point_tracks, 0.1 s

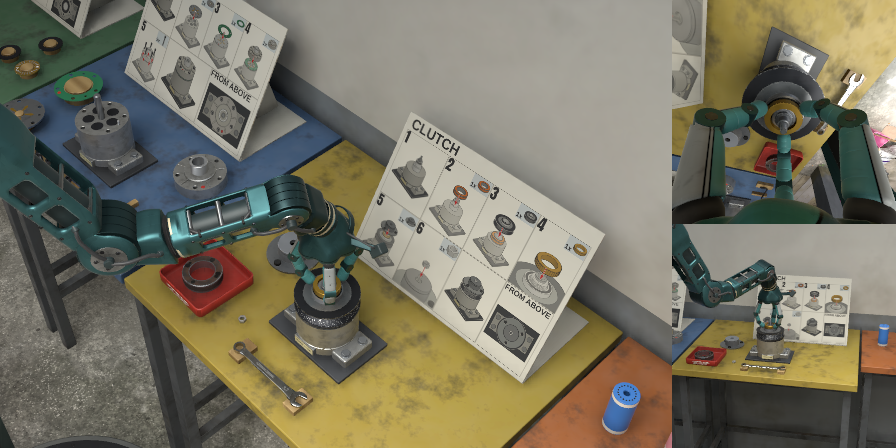R -15 98 1586, 0 70 72, -81 42 -41, 45, tips 0 -31 151, 26 15 152, -26 15 152. Camera 2177, 0 -69 -72
0: (325.2, 232.3, 1.500)
1: (341.5, 273.1, 1.599)
2: (310.1, 290.3, 1.573)
3: (0.000, -0.031, 0.151)
4: (0.026, 0.015, 0.152)
5: (-0.026, 0.015, 0.152)

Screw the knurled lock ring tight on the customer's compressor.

0: (326.1, 232.9, 1.500)
1: (334.6, 269.5, 1.606)
2: (317.9, 295.4, 1.566)
3: (0.000, -0.030, 0.150)
4: (0.025, 0.014, 0.152)
5: (-0.026, 0.014, 0.151)
